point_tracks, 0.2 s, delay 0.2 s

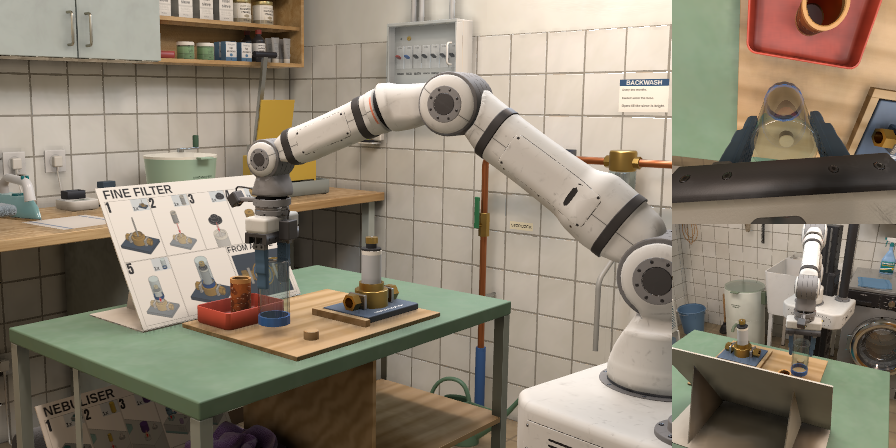R -116 101 1560, 0 99 16, 48 -14 86, 58. Camera 441, 0 -99 -15
0: (271.3, 213.6, 1.541)
1: (260.6, 281.9, 1.526)
2: (283.6, 273.8, 1.594)

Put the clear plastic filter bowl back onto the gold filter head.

0: (305.8, 169.4, 1.578)
1: (307.9, 235.6, 1.563)
2: (305.3, 229.8, 1.630)
